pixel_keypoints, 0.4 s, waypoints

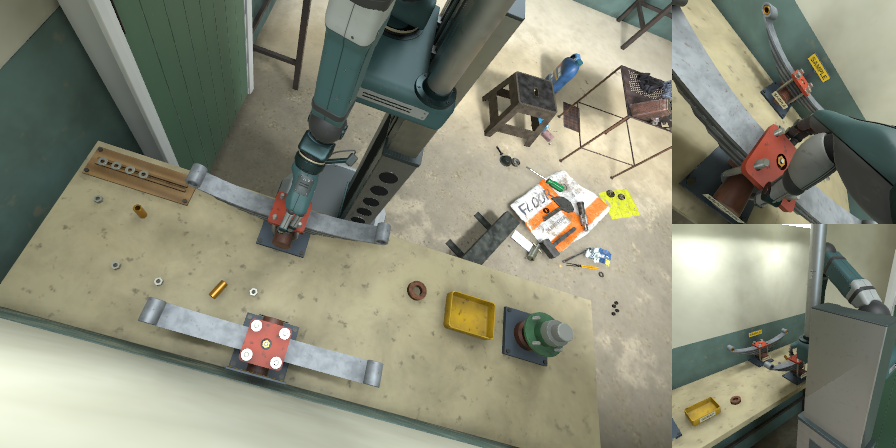R -106 -28 801, -37 32 87, -24 87 -42, 78, tips 15 -1 126, 22 92 126, 4 92 126. Base. Camera 866, 21 -36 -91

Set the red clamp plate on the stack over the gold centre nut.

R469451500462452503448511497t500494499i500507500m500508500 B499500500
